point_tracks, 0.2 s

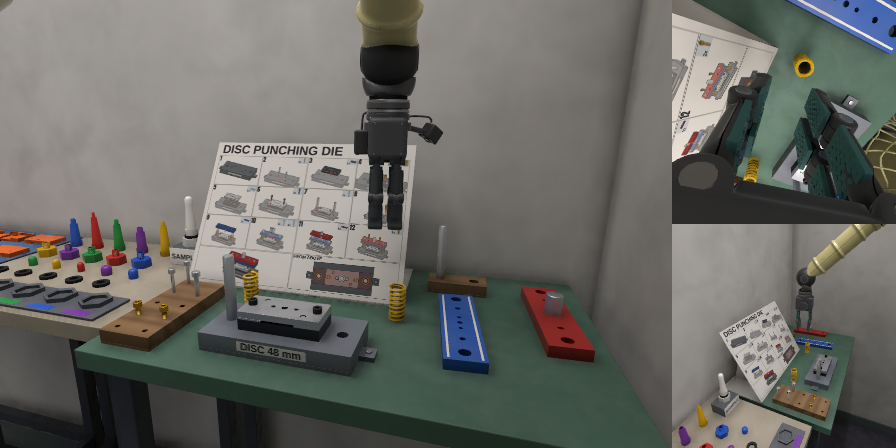R 77 -15 655, 0 97 24, -9 24 -97, 34. Base. Camera 1114, 0 -97 -24
0: (386.2, 135.4, 0.626)
1: (383.5, 209.8, 0.681)
2: (384.2, 217.3, 0.628)
base: (0.000, 0.000, 0.000)

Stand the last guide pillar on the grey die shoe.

0: (417.7, 135.2, 0.643)
1: (412.3, 207.5, 0.699)
2: (416.8, 214.9, 0.646)
base: (0.000, 0.000, 0.001)
